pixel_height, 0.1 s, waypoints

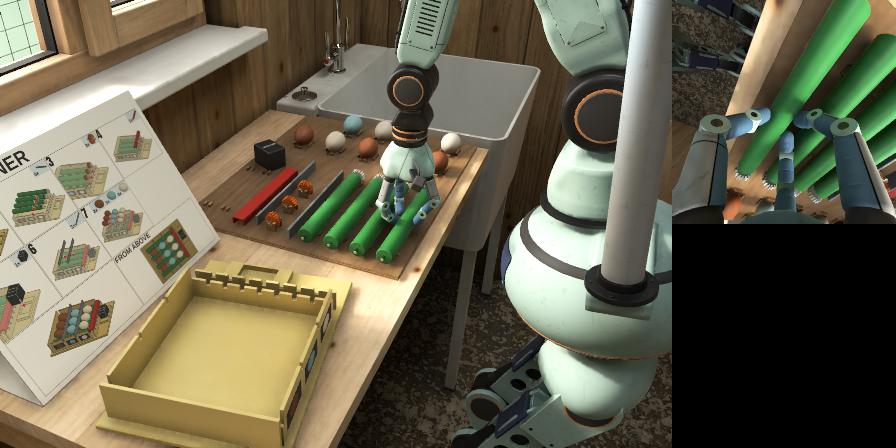R 125 613 972, 0 100 0, -91 0 42, 27, tips 0 -26 146, 15 12 144, -14 12 144. Base. Camera 650, 0 55 84, 100 0 0

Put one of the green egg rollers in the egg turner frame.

R403212042501499502498t500506499i506496501m495495501 B500500500
